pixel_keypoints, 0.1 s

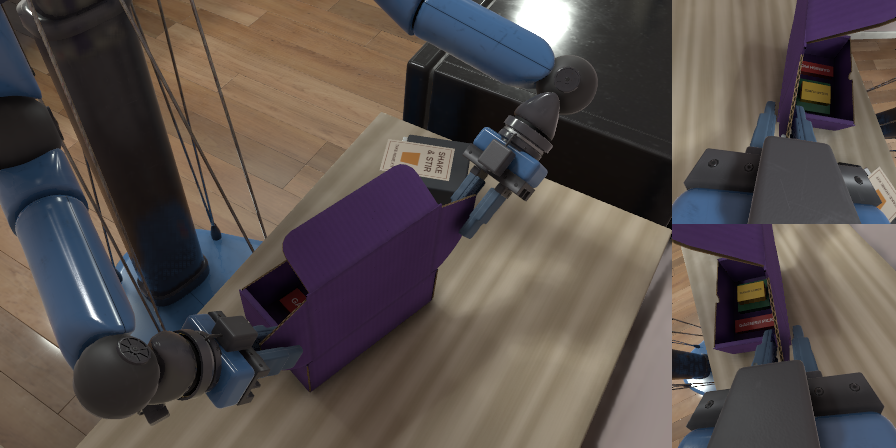R -65 146 781, 60 3 80, 63 59 -50, 24. L 169 -3 898, -58 79 19, -64 -59 50, 23. Base. Camera 857, -2 -64 -77

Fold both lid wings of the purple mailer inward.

R366704500434665500454702499 L678387500611480501634508501 B500500500
